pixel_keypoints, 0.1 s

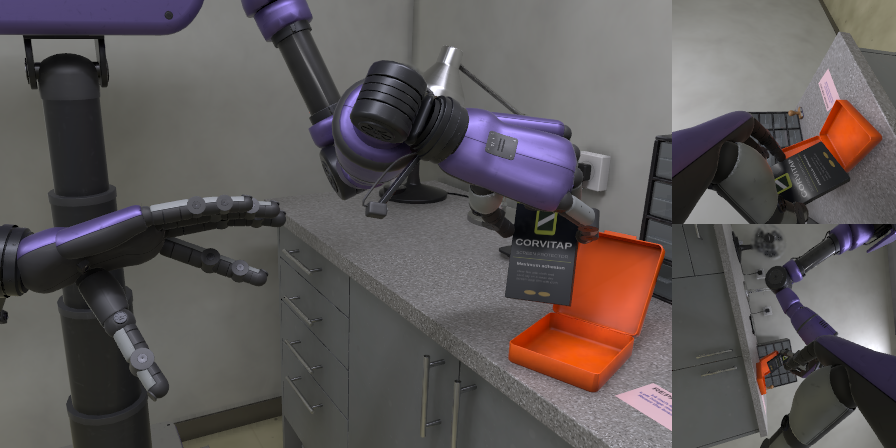R -173 133 817, 79 61 -8, 57 -66 49, 168, tips 26 -19 216, 37 183 218, 8 261 185, -30 248 177, -65 213 153. L 323 9 944, 46 45 77, -84 -8 54, 63, tips 27 -20 218, 26 -139 219, 11 -79 110, -17 -75 98, -39 -73 89. Camera 468, 0 -96 -29

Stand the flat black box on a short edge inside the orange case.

R303565500323729500415573500t500500500i500500500r500500500l500500500 L698476477697513479743521482t501487499i501511499m500500500r499500500l501500500
